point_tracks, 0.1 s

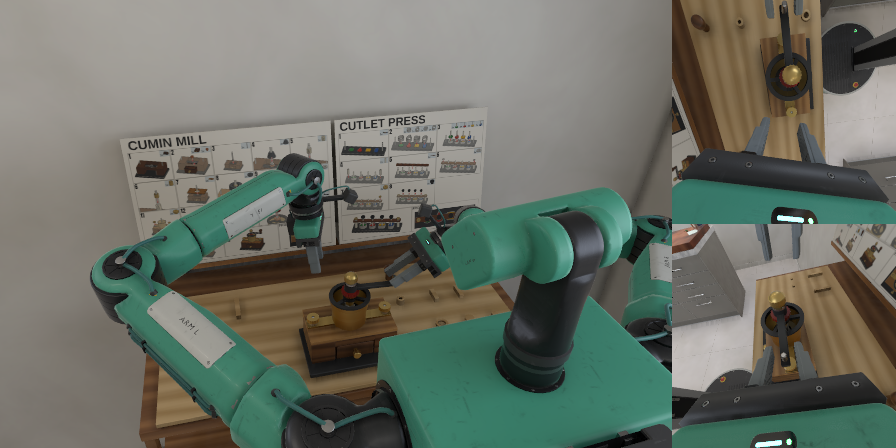R 129 117 1153, -80 58 16, -22 -53 82, 30. L -42 78 1108, 13 84 52, -7 54 -84, 41. Camera 932, 0 -84 -55
0: (437.0, 244.3, 1.134)
1: (396.2, 282.0, 1.132)
2: (389.1, 268.3, 1.174)
10: (306.9, 211.9, 1.045)
11: (314.2, 268.0, 1.082)
12: (317.1, 251.1, 1.134)

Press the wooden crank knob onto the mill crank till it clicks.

0: (444.1, 234.6, 1.115)
1: (401.4, 271.7, 1.123)
2: (395.9, 257.9, 1.164)
10: (297.8, 213.6, 1.042)
11: (311.6, 267.4, 1.086)
12: (304.5, 251.2, 1.135)
